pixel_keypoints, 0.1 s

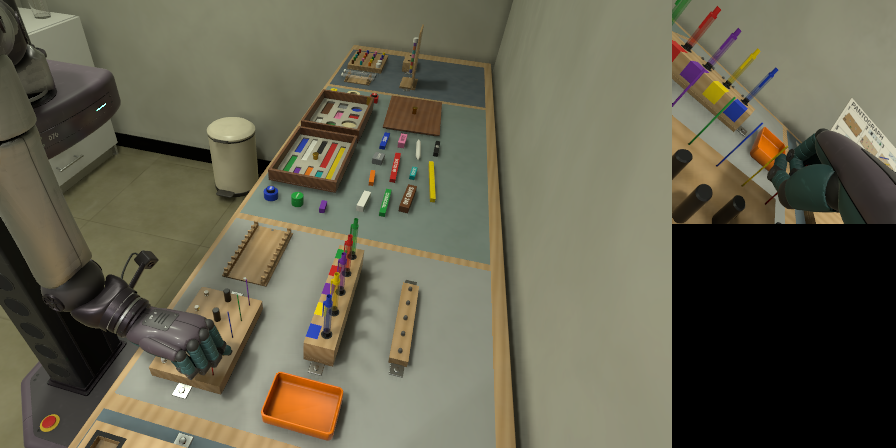R -181 220 657, 40 82 40, 88 -23 -41, 0, tips 35 65 102, 19 43 64, 6 40 64, -10 37 58, -22 38 55. Base. Camera 649, 5 -76 -64

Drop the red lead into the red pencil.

R340628500379716500389714500t500500500i500500501m500500500r500500500l500500500 B500500500
